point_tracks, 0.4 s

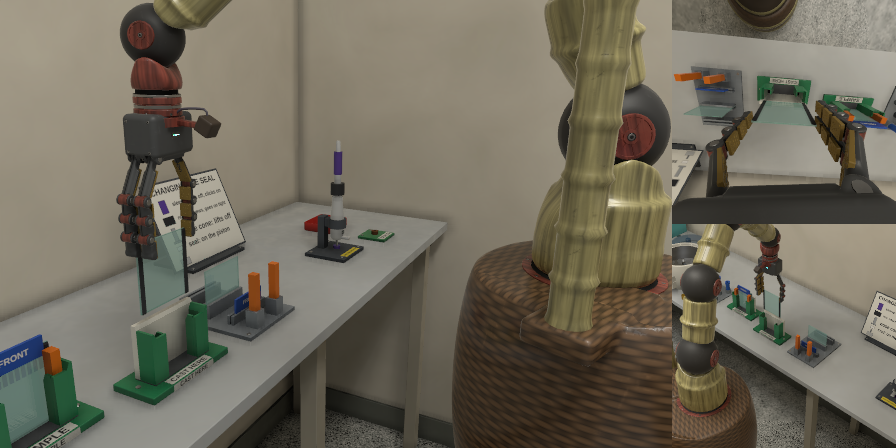R -247 20 814, -2 96 28, -33 25 -91, 98. Camera 1266, 1 -96 -28
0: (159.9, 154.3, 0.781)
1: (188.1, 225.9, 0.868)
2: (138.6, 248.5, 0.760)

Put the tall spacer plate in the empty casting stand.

0: (159.6, 164.6, 0.787)
1: (187.1, 235.3, 0.871)
2: (140.3, 257.8, 0.768)
